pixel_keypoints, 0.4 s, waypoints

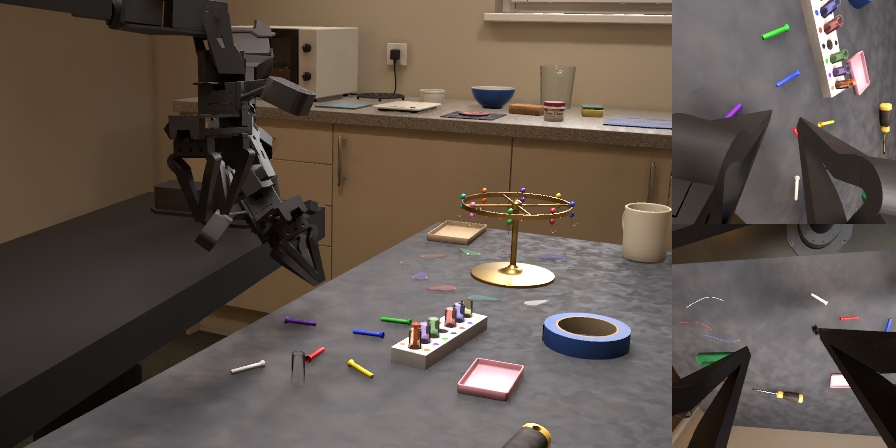R -133 -18 984, 1 99 13, 26 -13 96, 66. L -31 72 1213, 51 86 -5, 28 -22 -94, 26. Camera 433, 1 -97 -23

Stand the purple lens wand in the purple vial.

R376311500 L423477515453599529458590527
